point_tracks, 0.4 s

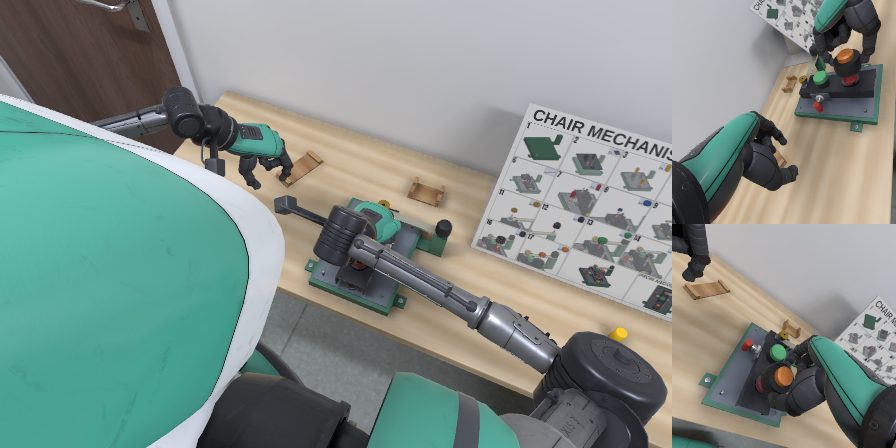R 46 37 829, 1 54 84, 50 -73 46, 28, tips 16 17 124, 14 74 125, 6 45 63, -10 43 56, -22 42 51. L -124 -83 888, 1 54 84, -93 31 -18, 21, tips 15 -21 124, 15 -72 125, 6 -44 75, -10 -40 66, -21 -39 60. Base. Camera 1664, -1 -54 -84
0: (364.5, 205.0, 0.728)
1: (354.8, 254.4, 0.818)
2: (367.9, 233.7, 0.840)
3: (0.016, 0.017, 0.124)
4: (0.014, 0.074, 0.125)
5: (0.006, 0.045, 0.063)
6: (-0.010, 0.043, 0.056)
7: (-0.022, 0.042, 0.051)
10: (259.3, 133.8, 0.787)
11: (258.2, 181.8, 0.885)
12: (279.3, 175.3, 0.892)
13: (0.015, -0.021, 0.124)
14: (0.015, -0.072, 0.125)
15: (0.006, -0.044, 0.075)
16: (-0.010, -0.040, 0.066)
17: (-0.021, -0.039, 0.060)
base: (0.000, 0.000, 0.000)

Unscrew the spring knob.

0: (364.0, 204.7, 0.726)
1: (364.0, 251.8, 0.819)
2: (357.5, 236.5, 0.835)
3: (0.015, 0.034, 0.121)
4: (0.018, 0.056, 0.121)
6: (-0.010, 0.043, 0.055)
10: (259.2, 133.9, 0.787)
11: (258.0, 181.9, 0.884)
12: (279.3, 175.4, 0.892)
17: (-0.021, -0.039, 0.059)
